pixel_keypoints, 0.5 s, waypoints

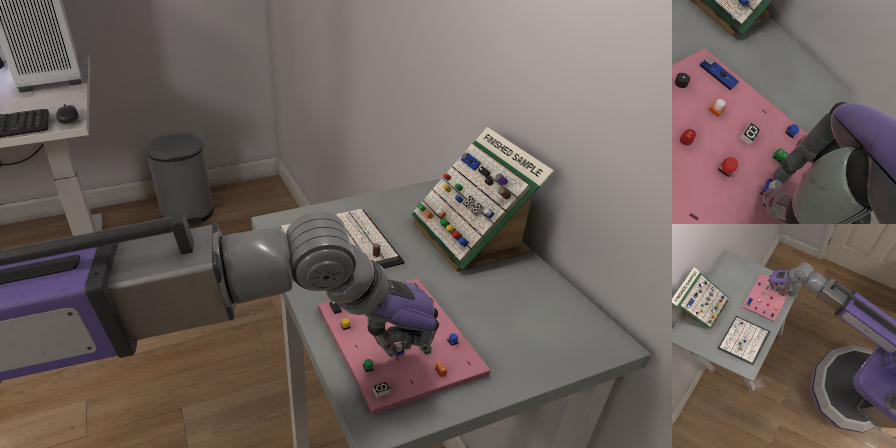R 84 164 720, 1 83 56, 93 -21 29, 0, tips 16 40 122, 17 60 122, 7 34 78, -9 30 71, -17 31 63. Camera 1379, -1 -83 -56

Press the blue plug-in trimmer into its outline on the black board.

R567568491t501505498i500496499m500500500r500500500l501500502
